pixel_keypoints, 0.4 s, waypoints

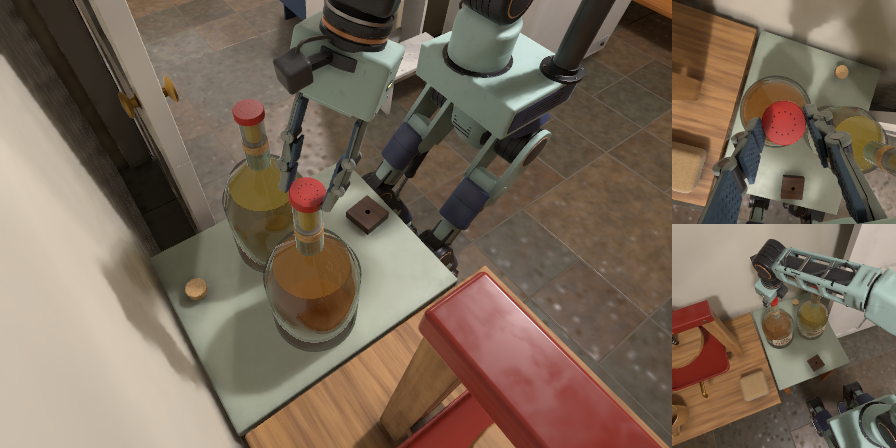R -31 -49 508, -26 68 69, -90 -43 9, 46. Base. Camera 790, 1 -56 -83

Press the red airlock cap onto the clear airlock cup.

R489307512493454506451428511 B500500500
